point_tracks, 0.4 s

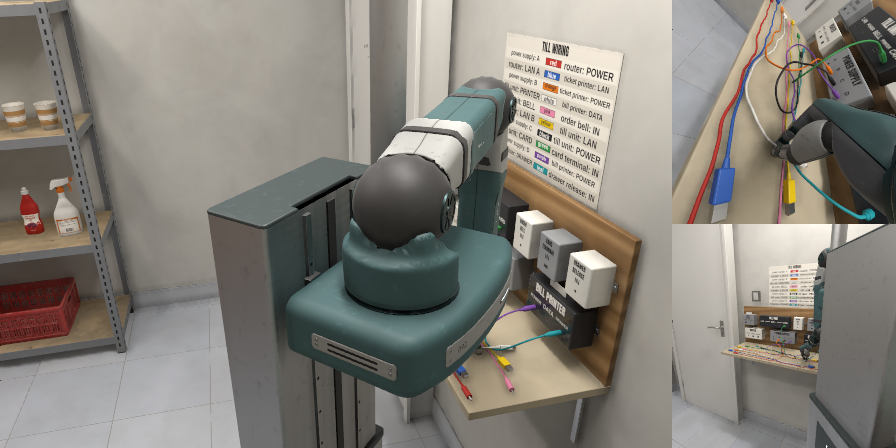R 316 273 1230, 24 90 36, 23 -41 88, 0, tips 16 41 125, 18 50 125, 6 43 72. Base. Camera 1664, -3 -91 -41
0: (469.5, 299.9, 1.186)
1: (477.5, 348.7, 1.221)
2: (477.4, 343.2, 1.238)
3: (0.016, 0.041, 0.125)
4: (0.018, 0.050, 0.125)
5: (0.006, 0.043, 0.072)
base: (0.000, 0.000, 0.000)

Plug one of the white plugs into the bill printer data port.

0: (465.3, 287.6, 1.172)
1: (470.6, 337.5, 1.209)
2: (471.1, 332.1, 1.226)
3: (0.016, 0.048, 0.123)
4: (0.018, 0.044, 0.124)
5: (0.006, 0.044, 0.067)
